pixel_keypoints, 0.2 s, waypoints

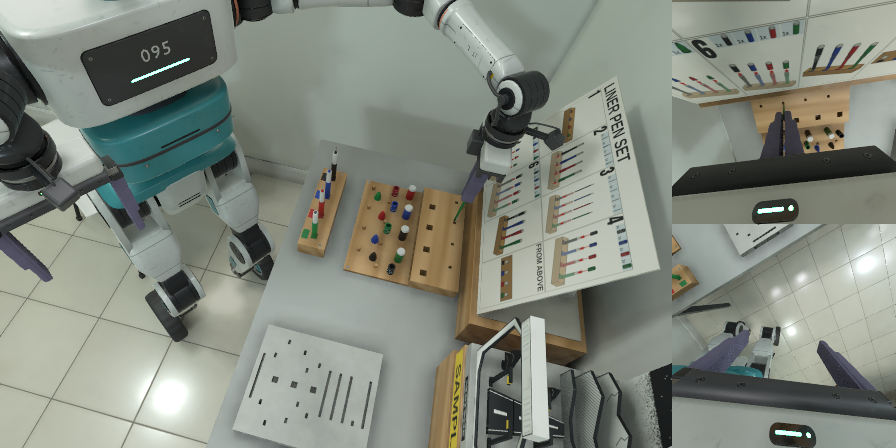R -358 30 619, -7 55 83, -75 52 -41, 128. L 278 -62 885, -7 56 83, -24 80 -56, 4. Base. Camera 817, 7 -55 -83

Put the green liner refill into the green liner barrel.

R217454500 L645383465623450472624440468 B500500500
